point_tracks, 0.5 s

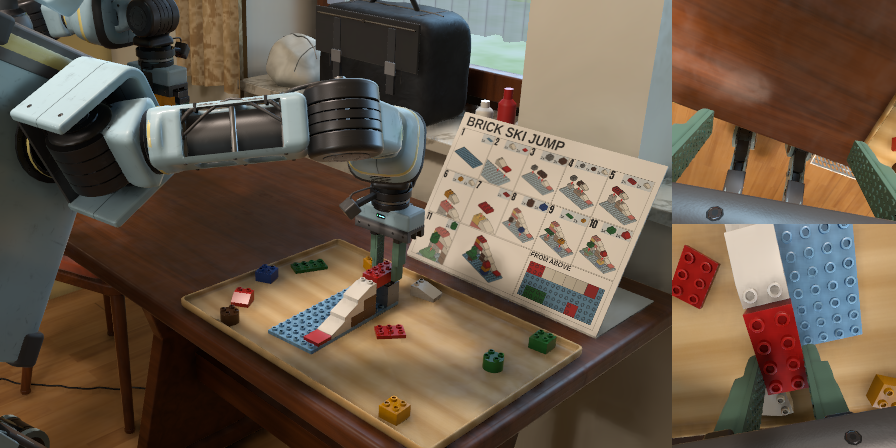R 87 78 1443, -2 92 40, -75 -27 60, 31. L -328 -179 1582, -2 92 39, 80 25 -55, 110. Base. Camera 711, 2 -92 -39
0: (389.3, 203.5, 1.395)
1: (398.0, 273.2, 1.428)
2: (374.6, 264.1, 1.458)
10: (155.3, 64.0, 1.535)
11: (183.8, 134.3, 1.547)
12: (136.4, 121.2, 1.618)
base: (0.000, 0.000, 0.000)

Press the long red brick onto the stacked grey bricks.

0: (388.9, 210.1, 1.399)
1: (390.4, 276.6, 1.440)
2: (381.2, 273.0, 1.452)
10: (155.3, 63.9, 1.535)
11: (183.8, 134.3, 1.546)
12: (136.4, 121.2, 1.618)
